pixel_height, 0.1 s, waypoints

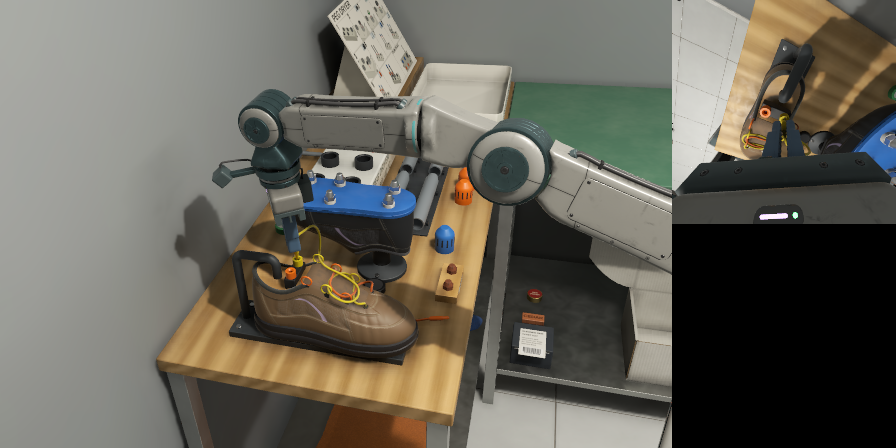R -110 602 872, 6 100 2, -23 0 97, 7. Camera 786, -4 55 84, 100 6 0

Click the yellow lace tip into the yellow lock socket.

R292245176500501501493
